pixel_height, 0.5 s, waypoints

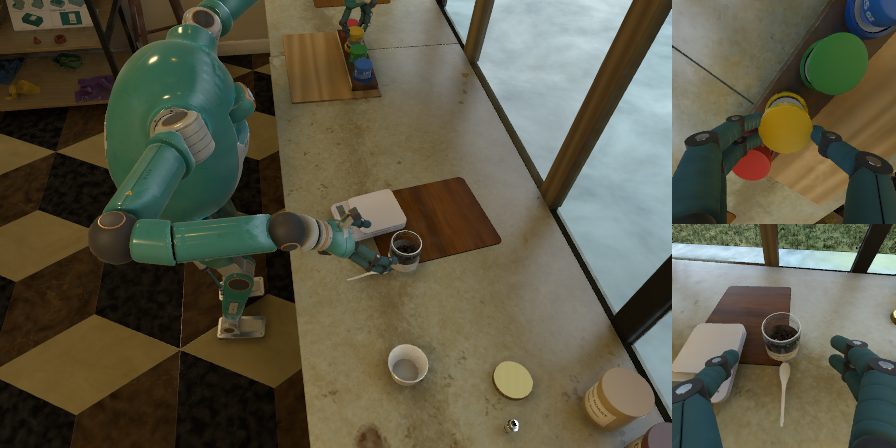R 99 858 638, 77 56 30, 38 -2 -93, 101, tips 0 -60 146, 12 59 147, -12 59 147. L 76 883 1551, 2 100 2, -73 3 -68, 48, tips 0 36 144, 12 -30 146, -12 -29 146. Base. Camera 983, 1 78 63, 100 -1 0

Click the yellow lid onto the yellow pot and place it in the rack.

R376242124501500500501t500499500i500500500m500500500 L354031088500500499485t500457481i500536486m500536485 B500500500
